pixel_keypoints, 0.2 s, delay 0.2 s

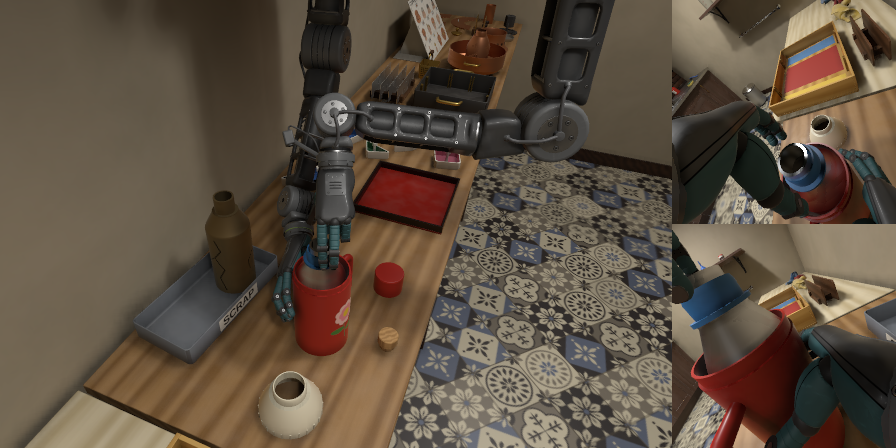R -33 144 927, 61 77 -17, -70 43 -57, 96, tips 15 -27 114, 21 121 115, 4 121 116, -13 122 112. L -15 37 829, -2 78 62, -4 -62 78, 80, tips 15 1 124, 23 -94 125, 6 -94 125, -10 -41 61. Base. Camera 802, 3 -78 -63

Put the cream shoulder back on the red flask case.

R447536500t500500500i500500500m500500500r500500500 L478451412485512426471573414t500501500i501499501m500499500r500500505 B500500500
